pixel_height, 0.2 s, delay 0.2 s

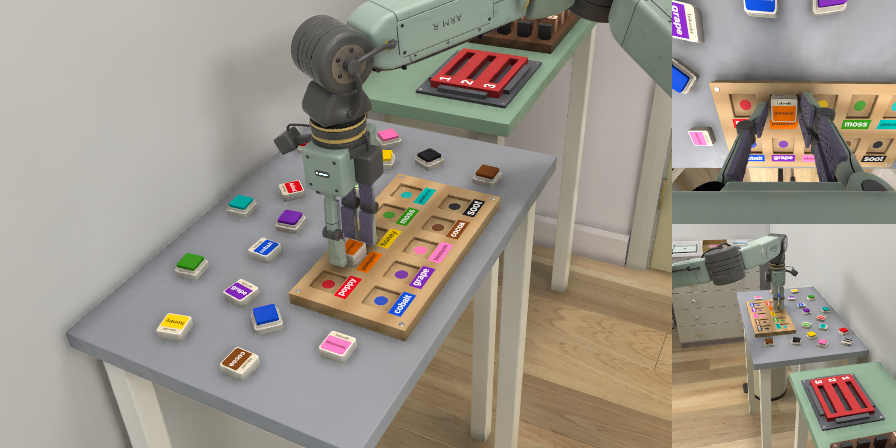R -32 583 793, 0 100 0, 50 0 86, 41. Camera 624, -5 57 82, 100 8 0

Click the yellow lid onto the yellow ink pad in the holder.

R338225067500498500500
